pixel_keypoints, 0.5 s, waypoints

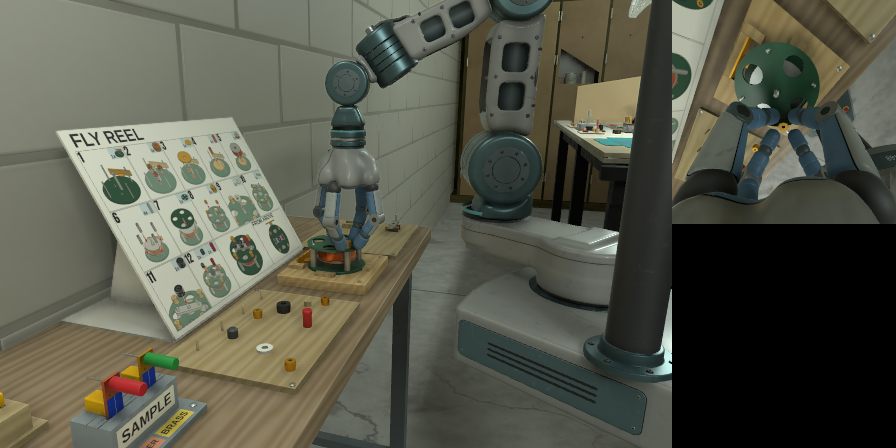R 21 24 875, 0 97 25, 86 12 -50, 24, tips 0 -21 158, 21 0 157, 0 21 157, -21 0 157. Base. Camera 317, -1 -97 -25

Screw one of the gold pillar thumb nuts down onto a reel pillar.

R511419500502518498519522503t500505500i496500500m500495500r505500500 B500500500
